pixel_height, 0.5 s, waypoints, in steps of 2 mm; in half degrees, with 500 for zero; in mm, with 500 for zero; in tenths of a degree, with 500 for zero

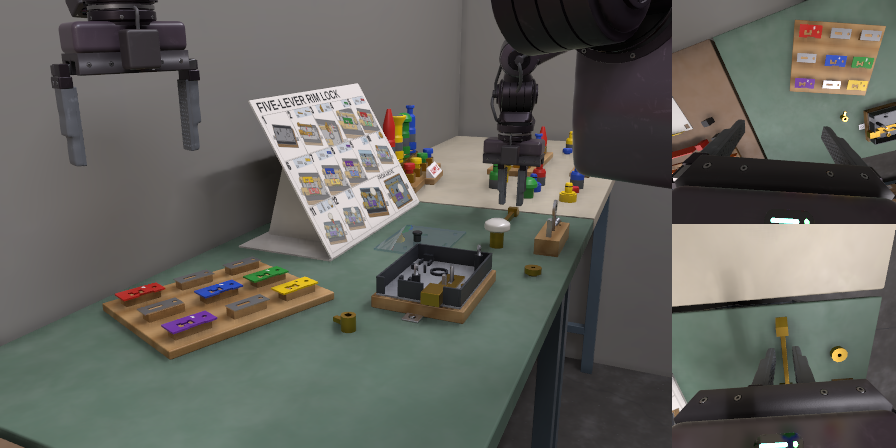R 346 315 1236, 0 100 0, 89 0 -46, 24. L -207 99 644, 0 100 0, 77 0 64, 110. Base. Camera 1208, -1 28 96, 100 2 0

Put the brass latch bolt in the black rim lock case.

R508211433500501500500 L136145555500500500500 B500500500
